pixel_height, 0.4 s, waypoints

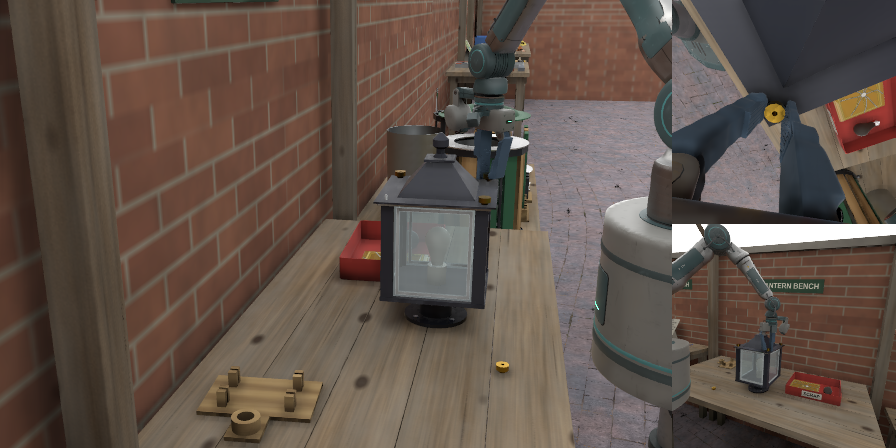R 330 377 1629, -1 100 0, -58 0 81, 22. Base. Camera 684, 0 29 96, 100 1 0

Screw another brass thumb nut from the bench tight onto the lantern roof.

R488173305500612500496 B500500500
